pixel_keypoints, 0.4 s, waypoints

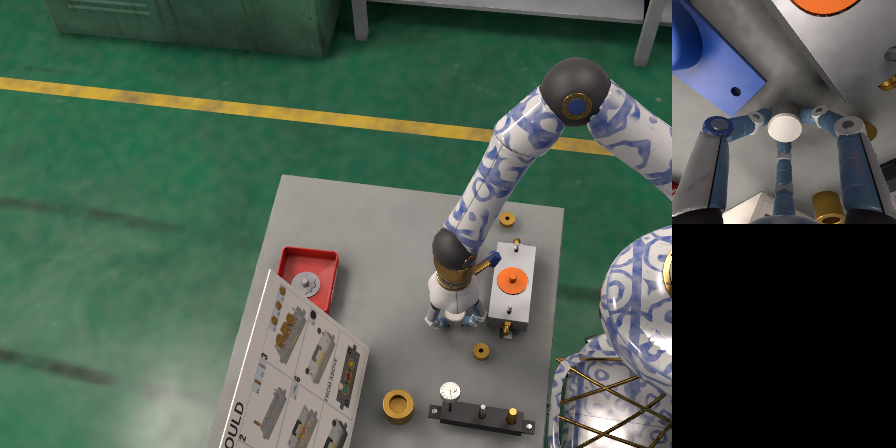R 216 168 1689, 9 51 85, 8 85 -52, 31, tips 0 -24 146, 23 13 146, -17 10 146. Base. Camera 1558, -9 -52 -85

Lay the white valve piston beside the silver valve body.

R629557464621591464624618469t500508497i489494495m510494495
